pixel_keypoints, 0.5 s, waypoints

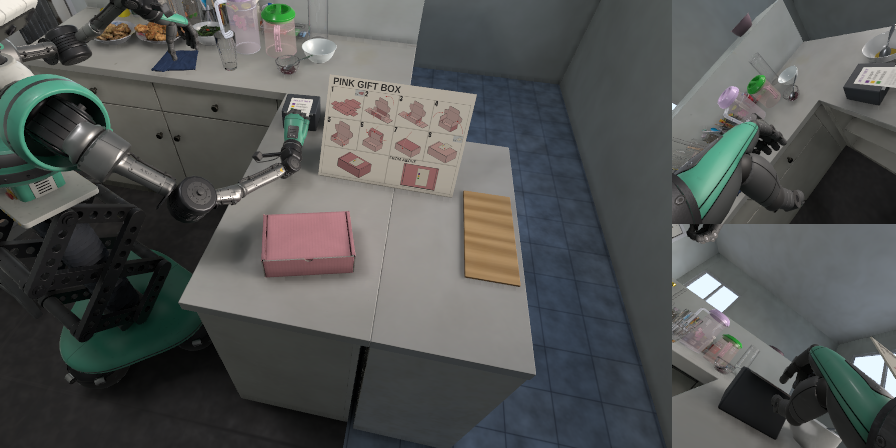R -133 -346 1329, 10 -42 90, 6 -90 -43, 9, tips 16 30 123, 15 64 125, 6 43 73, -10 40 65, -21 39 59. L -473 -543 1247, -2 64 77, -53 64 -55, 71, tips 15 -4 124, 21 -90 125, 4 -89 126, -13 -89 122, -28 -92 108. Base. Camera 1672, 2 -64 -76

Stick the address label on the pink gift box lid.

R453349510460347510461330507t500497501i500502501m500500502r500499501l501500500 L338180500339248502358233498t500500500i500500500m500500500r500500500l500500500 B500500500
